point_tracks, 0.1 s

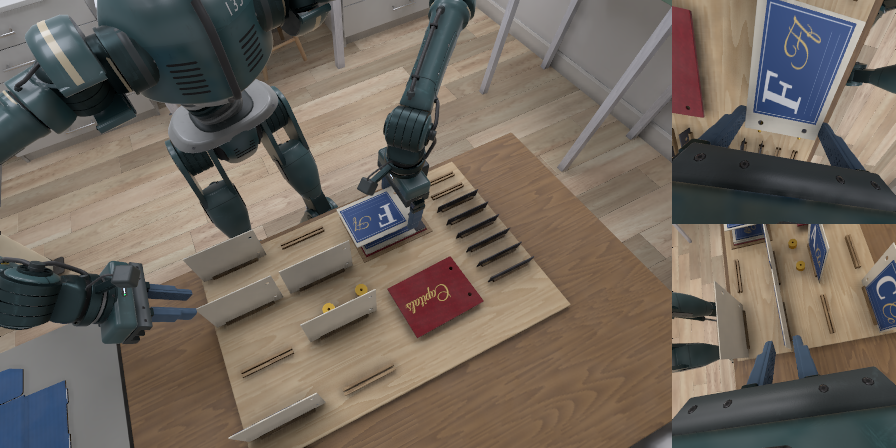R -250 133 595, 60 22 77, 42 74 -53, 26. L 130 -43 739, 9 50 86, -41 -77 49, 99. Base. Camera 700, -8 -50 -86
0: (104.8, 299.4, 0.502)
1: (181.2, 291.6, 0.607)
2: (186.7, 315.4, 0.583)
10: (402.8, 164.6, 0.636)
11: (384.6, 181.3, 0.768)
12: (413.3, 224.5, 0.710)
base: (0.000, 0.000, 0.000)

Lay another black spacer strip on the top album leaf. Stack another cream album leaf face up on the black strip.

0: (107.1, 301.2, 0.508)
1: (182.4, 293.0, 0.613)
2: (187.9, 316.6, 0.589)
10: (402.7, 164.4, 0.636)
11: (385.0, 182.1, 0.767)
12: (412.5, 223.4, 0.711)
